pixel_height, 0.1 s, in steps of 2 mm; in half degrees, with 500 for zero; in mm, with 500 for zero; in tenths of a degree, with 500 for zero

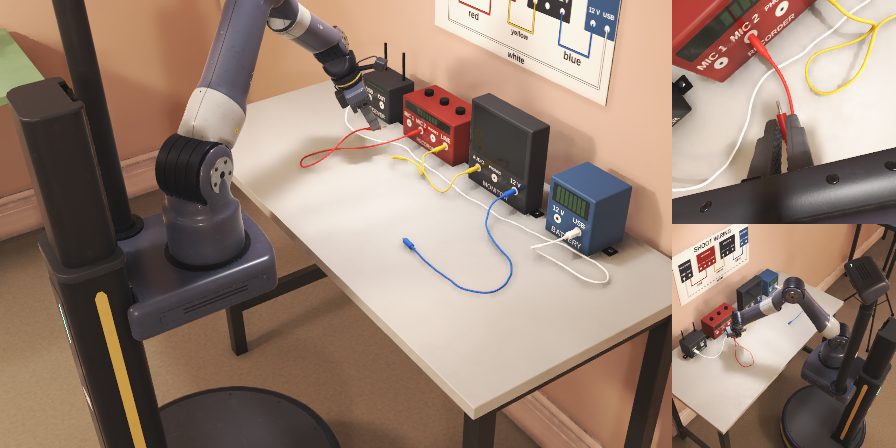R 45 913 1747, 42 91 5, 13 0 -99, 9. Base. Camera 1797, -3 56 83, 100 5 0

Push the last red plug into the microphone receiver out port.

R367111442500479500491 B500500500
